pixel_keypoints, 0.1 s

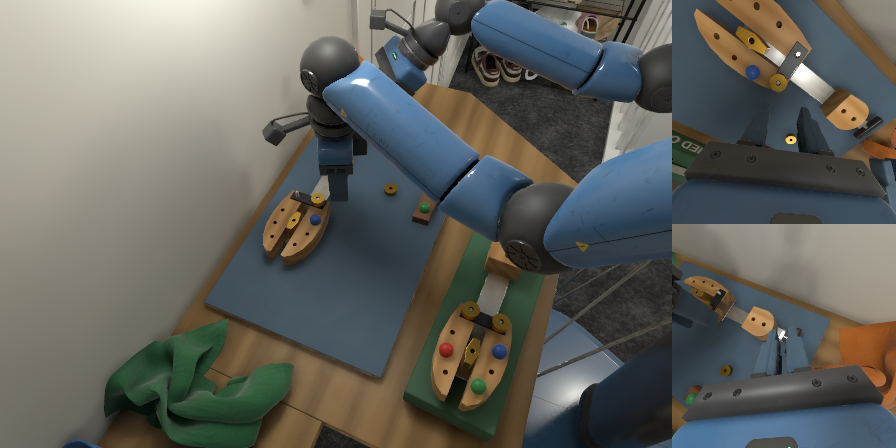R 46 -211 840, -65 53 54, -18 -80 57, 13. L 5 -67 770, 6 58 81, 1 -82 58, 40. Base. Camera 672, -6 -57 -82

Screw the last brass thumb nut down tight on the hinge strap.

R579241505 L520355521515414519528456517 B500500500
